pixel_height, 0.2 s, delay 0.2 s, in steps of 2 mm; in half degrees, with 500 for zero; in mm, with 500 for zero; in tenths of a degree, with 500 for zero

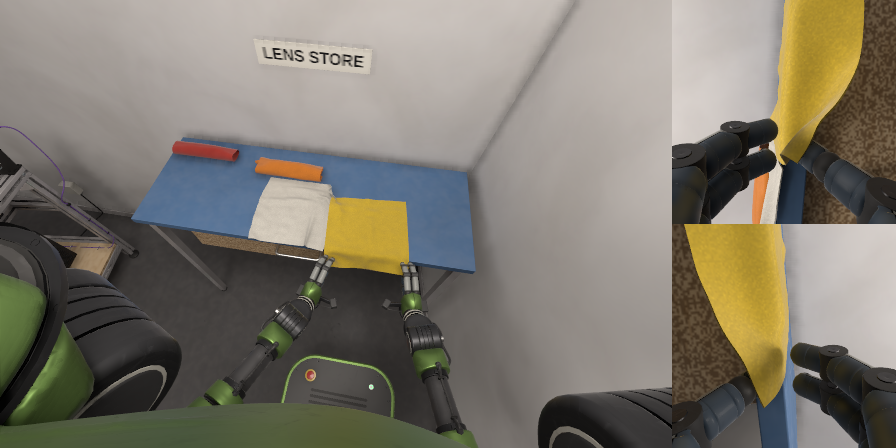R 217 827 335, 0 3 100, 0 -100 3, 9, tips 0 -14 145, 12 13 147, -12 13 147. L -25 829 357, 42 4 91, -2 100 -3, 9, tips 0 14 146, 12 -13 147, -12 -12 147. Base. Camera 1670, 0 86 52, 100 0 0

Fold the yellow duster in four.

R404268420500500500491t500508500i500493500m500492500 L327262419500500500491t500492500i500508500m500508500 B500500500
